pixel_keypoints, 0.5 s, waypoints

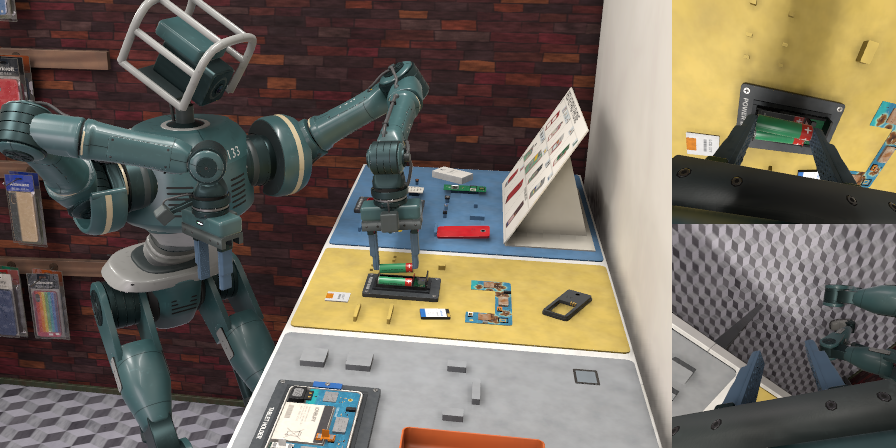R -211 92 1510, 0 93 36, -71 -25 66, 50. L 115 73 1672, 10 94 33, 98 -4 -19, 64. Base. Camera 716, 0 -93 -36

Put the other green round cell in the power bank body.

R375481500391586500366569500 L560476501578565504541562501 B500500500
